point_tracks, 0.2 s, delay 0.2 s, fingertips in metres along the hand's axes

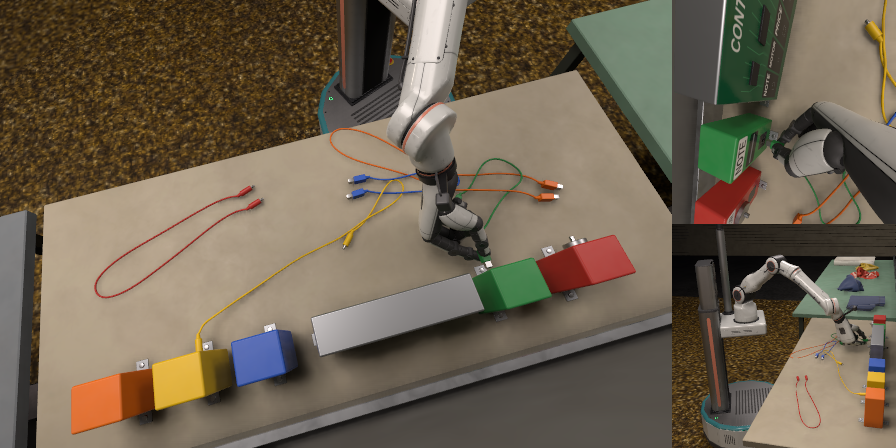R 296 36 643, 89 39 23, -41 48 77, 0, tips 38 76 168, 31 103 183, 9 62 105, -14 57 94, -31 55 85. Base. Camera 1510, -4 -33 -94
0: (436.1, 216.8, 0.615)
1: (490.1, 238.9, 0.635)
2: (482.2, 243.4, 0.651)
3 thumb: (0.038, 0.076, 0.168)
4 index: (0.031, 0.103, 0.183)
5 middle: (0.009, 0.062, 0.105)
6 ring: (-0.014, 0.057, 0.094)
7 little: (-0.031, 0.055, 0.085)
base: (0.000, 0.000, 0.000)

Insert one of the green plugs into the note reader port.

0: (436.6, 217.7, 0.615)
1: (490.6, 240.2, 0.634)
2: (482.7, 244.6, 0.650)
3 thumb: (0.038, 0.087, 0.163)
4 index: (0.030, 0.091, 0.182)
7 little: (-0.030, 0.055, 0.085)
